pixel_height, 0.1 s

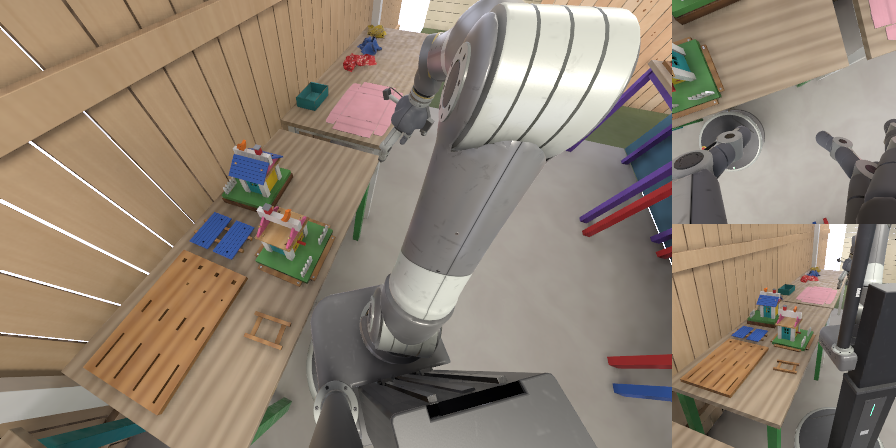R 192 487 611, -13 98 17, 70 -3 71, 88, tips 0 -57 176, 30 124 157, 0 54 178, -30 125 157. Base. Camera 813, 0 84 54, 100 0 0

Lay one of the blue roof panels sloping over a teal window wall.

R393146325500500500501t500500500i500500500m500500500r500500500 B500500569
